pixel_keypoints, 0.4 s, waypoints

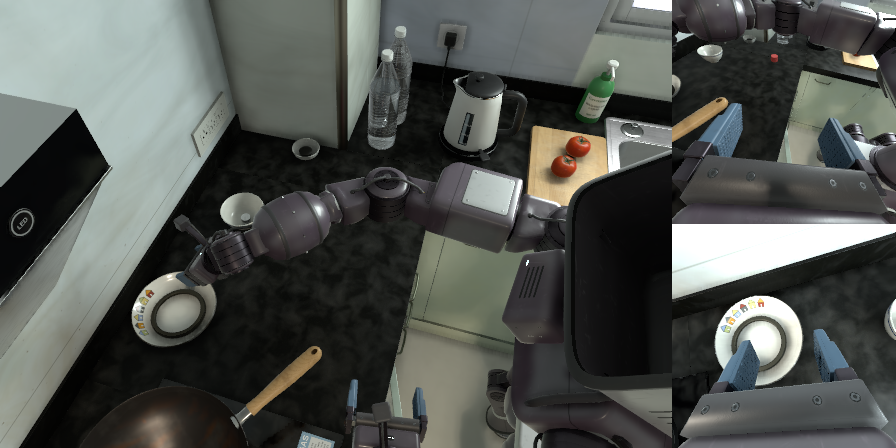R -318 93 1072, -65 21 73, 38 -75 55, 68. L 80 280 773, 8 -58 81, 99 11 -2, 94. Camera 1050, -2 -61 -80

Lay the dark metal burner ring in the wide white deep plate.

R392539485354580484377530488 L548860501
